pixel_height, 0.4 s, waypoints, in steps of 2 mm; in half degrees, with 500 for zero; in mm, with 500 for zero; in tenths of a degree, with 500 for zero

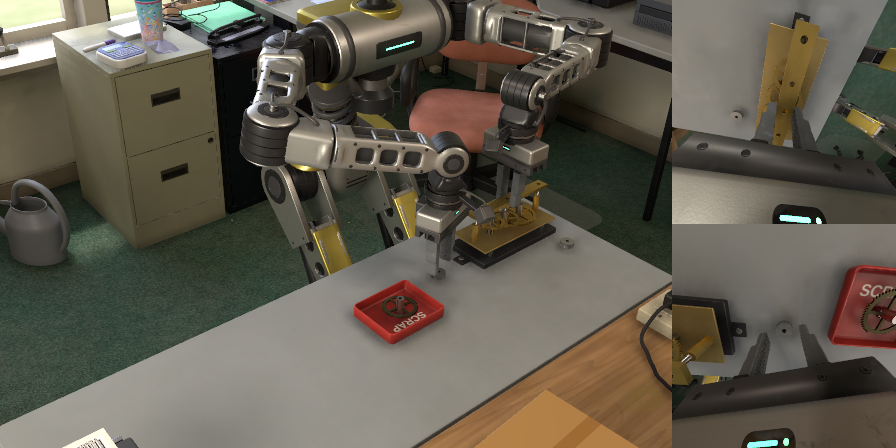R 183 817 1162, 0 100 0, -56 1 -83, 42. L 318 756 1281, 0 100 0, -62 0 79, 22. Base. Camera 1634, 0 54 84, 100 0 0

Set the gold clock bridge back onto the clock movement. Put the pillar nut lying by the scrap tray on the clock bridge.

R438259409500500500500 L507197436500500500478 B500500500
